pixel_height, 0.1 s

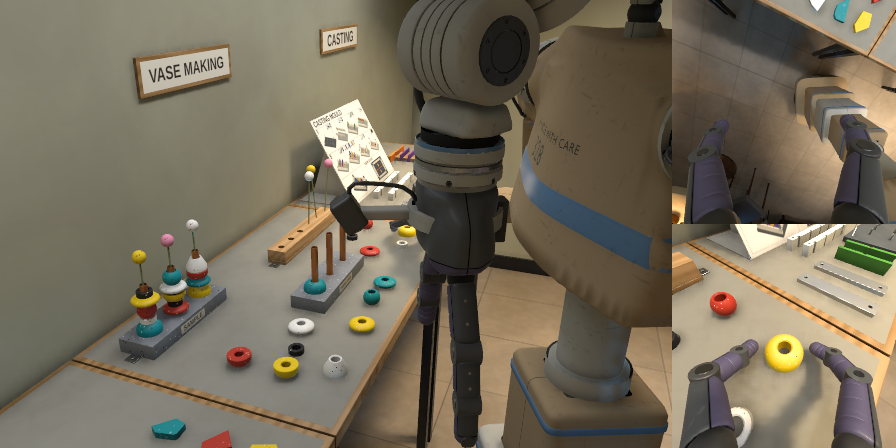R 196 616 1491, -20 58 79, 97 0 25, 60, tips 0 -38 146, 0 38 147. L 82 269 380, 0 100 0, -3 0 100, 126, tips 0 75 146, 0 -74 147. Base. Camera 640, 0 38 93, 100 1 0

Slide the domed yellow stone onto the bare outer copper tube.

R406230013500500500499t500499500i500500500 L442358371500500500500 B500500500
